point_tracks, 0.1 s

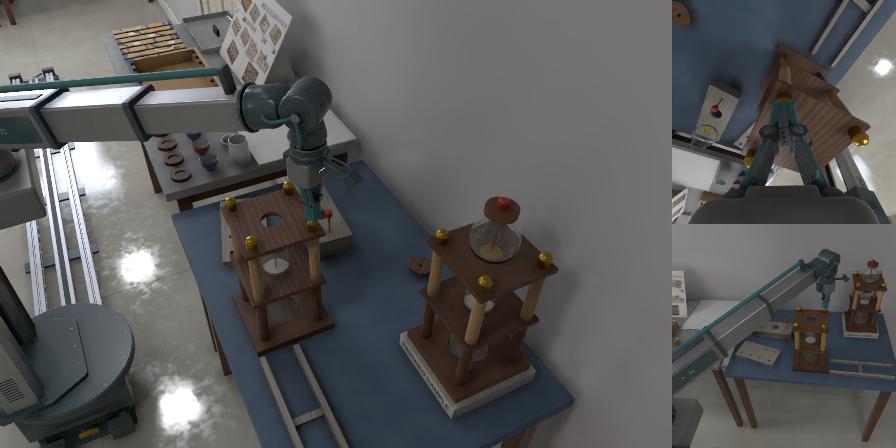R -44 -21 1048, 2 74 67, -57 56 -61, 0. Camera 1011, -1 -75 -67
0: (308.3, 159.0, 0.968)
1: (314.6, 208.7, 1.054)
2: (308.2, 214.5, 1.042)

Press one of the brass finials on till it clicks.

0: (309.3, 162.2, 0.971)
1: (315.1, 211.5, 1.057)
2: (308.8, 217.3, 1.045)
